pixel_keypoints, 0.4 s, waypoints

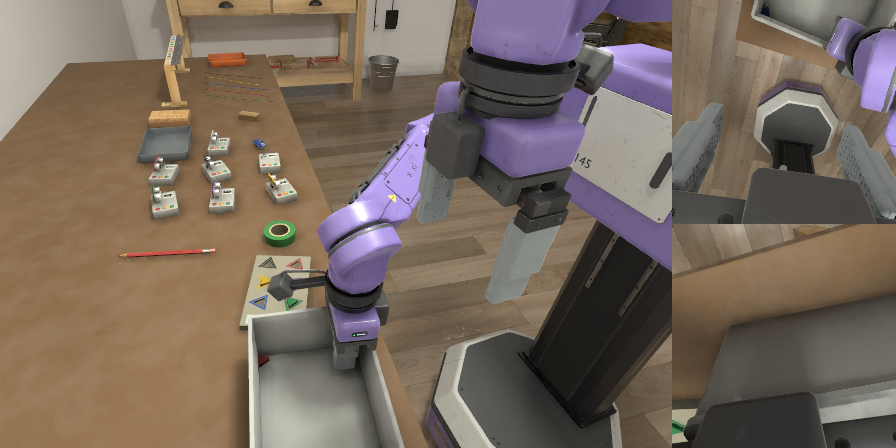R 11 188 569, -7 82 57, 18 57 -80, 0. L 110 16 345, -2 79 61, -35 -58 74, 94. Camera 520, 2 -79 -61

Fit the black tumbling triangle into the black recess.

R515602490506686491509704491 L666322500
